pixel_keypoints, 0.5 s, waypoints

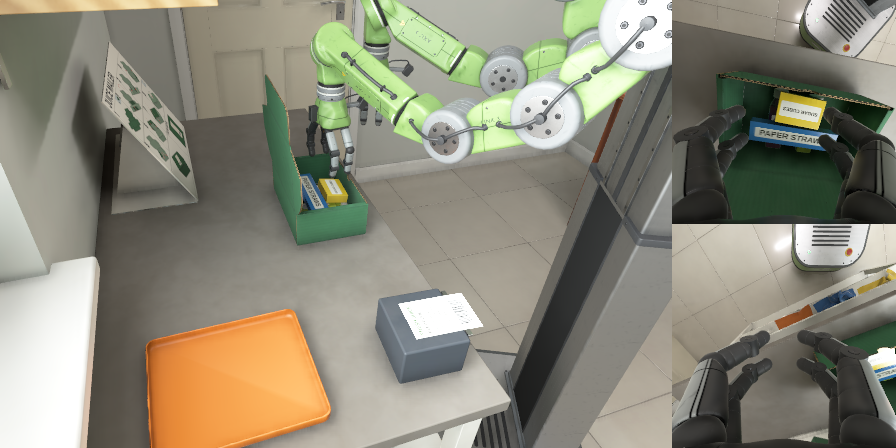R 89 -272 1212, -3 81 59, -8 59 -80, 30, tips 19 -23 147, 18 23 146, -18 23 147, -18 -23 147. L -15 -147 1096, -3 81 59, 46 54 -71, 87, tips 19 52 147, 18 -51 147, -18 -52 147, -18 51 147. Base. Camera 1506, 3 -80 -59

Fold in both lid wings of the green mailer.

R538268501534331503534345497t500500500i500500500m500500500r500500500 L494328500504420498481387502t500500500i500500500m500500500r500500500 B506374608
